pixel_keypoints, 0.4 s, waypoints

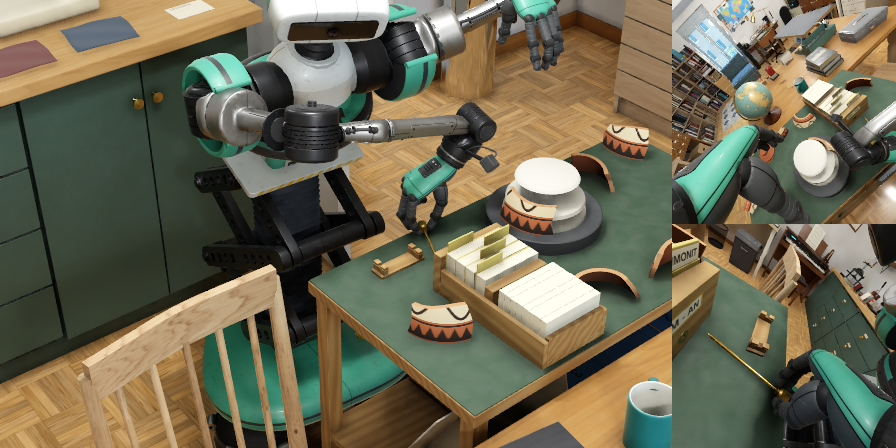R 166 3 2124, 2 82 57, -94 20 -26, 12, tips 16 33 123, 23 60 125, 6 61 125, -10 41 57, -22 41 52. L 336 -314 2034, 2 82 57, -46 -50 73, 96, tips 15 12 123, 21 -106 124, 4 -106 125, -13 -107 122, -28 -104 102. Base. Camera 1235, -2 -82 -57

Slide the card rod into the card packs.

R588418499591497498581501500t500517494i499492497m499489495r500502499l500501499 L688150500 B500500500
